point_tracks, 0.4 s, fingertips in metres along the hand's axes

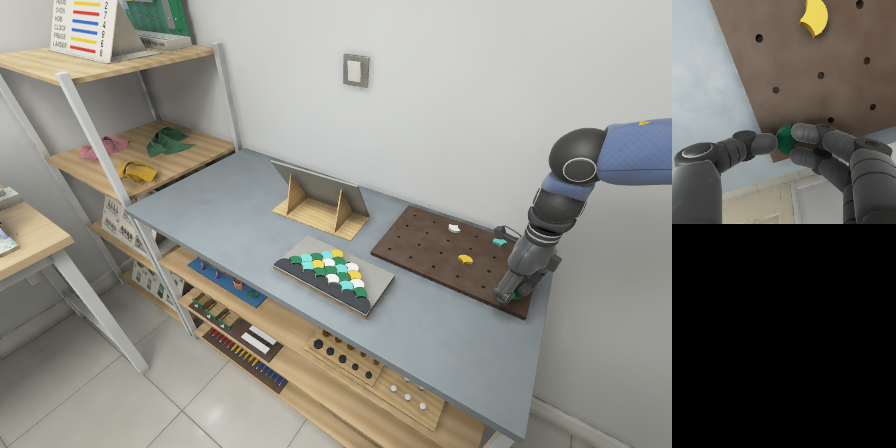R 411 162 747, 3 76 64, 81 -40 43, 14, tips 0 -19 158, 15 18 160, -15 18 160. Camera 631, -1 -78 -62
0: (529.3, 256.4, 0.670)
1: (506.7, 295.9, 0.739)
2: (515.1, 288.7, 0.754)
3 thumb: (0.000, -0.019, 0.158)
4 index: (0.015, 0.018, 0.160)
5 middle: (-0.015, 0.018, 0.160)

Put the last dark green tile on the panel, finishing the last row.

0: (497.5, 245.0, 0.681)
1: (479.7, 283.1, 0.755)
2: (487.6, 281.6, 0.757)
3 thumb: (0.000, -0.015, 0.156)
4 index: (0.015, 0.014, 0.158)
5 middle: (-0.015, 0.015, 0.159)
